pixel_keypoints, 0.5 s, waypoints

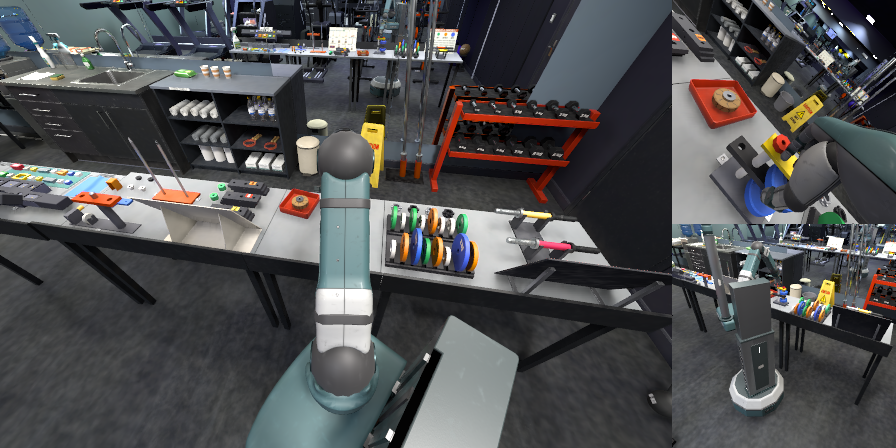R 8 -94 1003, 0 69 72, 2 -72 69, 28, tips 15 17 125, 14 76 125, 7 44 74. Base. Head -52 46. Camera 1641, 0 -69 -72

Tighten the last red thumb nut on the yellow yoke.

R495421526495461527495454518t501503499i502494500m500500500 B500500501
